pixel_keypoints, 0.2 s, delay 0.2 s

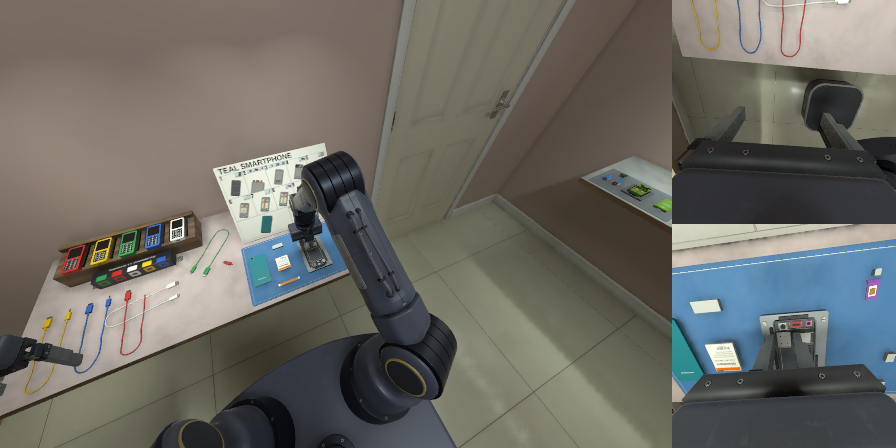R -112 80 861, -5 65 76, 92 -28 29, 25. L -571 286 426, 0 64 76, 92 -31 26, 110. Base. Head -24 50. Camera 736, 0 -64 -76

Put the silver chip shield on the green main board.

R468498498463532496477526500 L130707500242699500157748500 B500500500
